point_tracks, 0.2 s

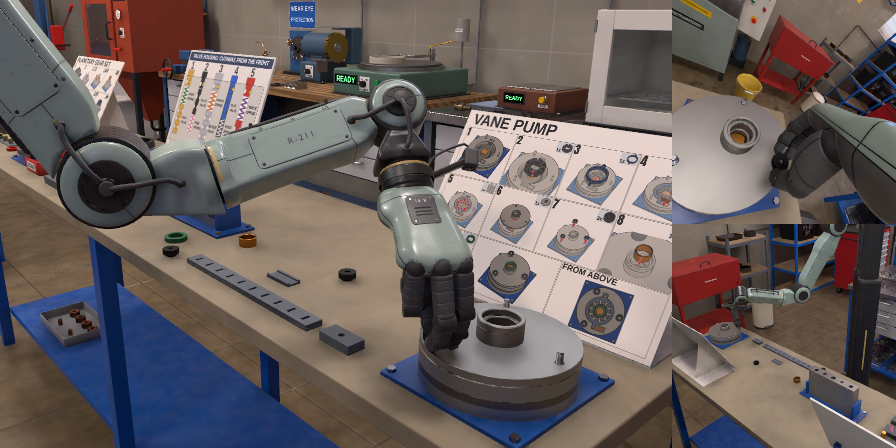R 117 122 761, 1 95 31, 20 30 -93, 25, tips 20 30 148, 32 74 150, 8 75 149, -13 52 68. Base. Camera 430, 0 -95 -31
0: (440.1, 229.7, 0.723)
1: (429.3, 319.1, 0.782)
2: (442.5, 336.6, 0.740)
3: (0.020, 0.030, 0.148)
4: (0.032, 0.074, 0.150)
5: (0.008, 0.075, 0.149)
6: (-0.013, 0.052, 0.068)
base: (0.000, 0.000, 0.000)

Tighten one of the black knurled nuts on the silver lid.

0: (440.0, 229.5, 0.723)
1: (426.8, 315.8, 0.790)
2: (445.1, 340.0, 0.732)
3: (0.019, 0.020, 0.148)
4: (0.032, 0.087, 0.149)
5: (0.008, 0.087, 0.149)
6: (-0.013, 0.050, 0.073)
